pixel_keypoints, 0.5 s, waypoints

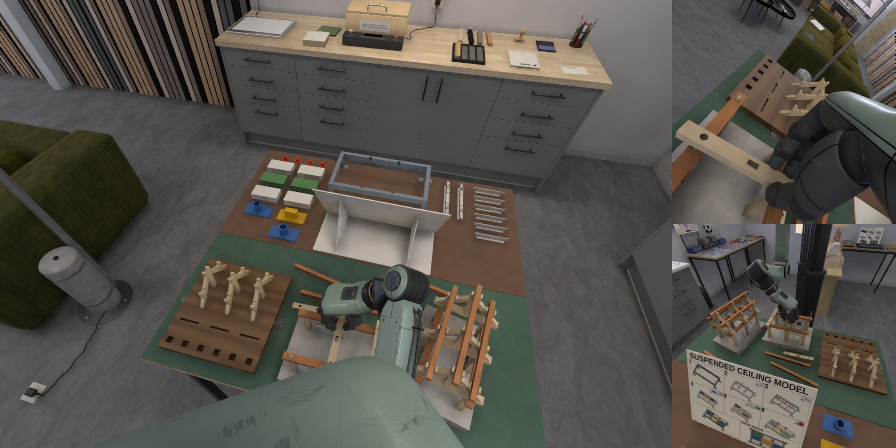R 8 252 826, -3 64 77, -96 -24 16, 13, tips 19 37 149, 30 69 151, 8 70 150, -13 51 67. Base. Head 72 50. Camera 948, 0 -65 -76

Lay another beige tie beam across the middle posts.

R505614510506650507499646504t501511497i499493498m499496498r500499501 B500500500 E499500
